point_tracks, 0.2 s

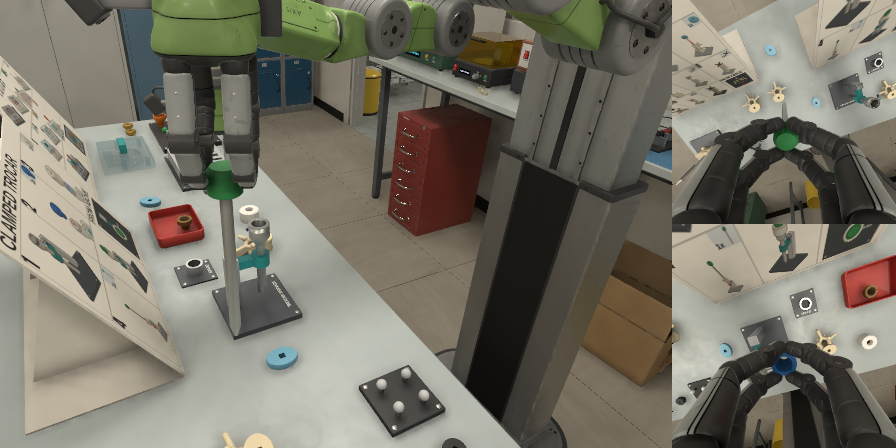R -175 -62 717, -5 86 51, -21 -51 83, 0, tips 19 -5 147, 18 8 146, -18 9 146, -18 -10 146. L -90 -43 380, -4 86 52, -7 -52 85, 1, tips 19 10 145, 18 -7 145, -18 -5 145, -18 6 146. Base. Camera 1389, 4 -86 -52
0: (212.9, 103.7, 0.656)
1: (219.8, 184.8, 0.709)
2: (219.6, 179.0, 0.726)
3: (0.019, -0.005, 0.147)
4: (0.018, 0.008, 0.146)
5: (-0.018, 0.009, 0.146)
6: (-0.018, -0.010, 0.146)
10: (207.6, 6.1, 0.318)
11: (224.8, 164.0, 0.389)
12: (221.3, 175.0, 0.371)
13: (0.019, 0.010, 0.145)
14: (0.018, -0.007, 0.145)
15: (-0.018, -0.005, 0.145)
16: (-0.018, 0.006, 0.146)
base: (0.000, 0.000, 0.000)

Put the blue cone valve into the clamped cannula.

0: (241.4, 111.2, 0.635)
1: (247.2, 194.0, 0.688)
2: (246.4, 187.8, 0.705)
3: (0.018, 0.005, 0.142)
4: (0.018, -0.006, 0.140)
5: (-0.018, -0.005, 0.140)
6: (-0.018, 0.003, 0.140)
10: (208.2, 5.8, 0.318)
11: (225.1, 164.1, 0.388)
12: (221.7, 174.6, 0.371)
13: (0.018, 0.004, 0.143)
14: (0.018, 0.003, 0.141)
15: (-0.018, 0.005, 0.140)
16: (-0.018, -0.005, 0.141)
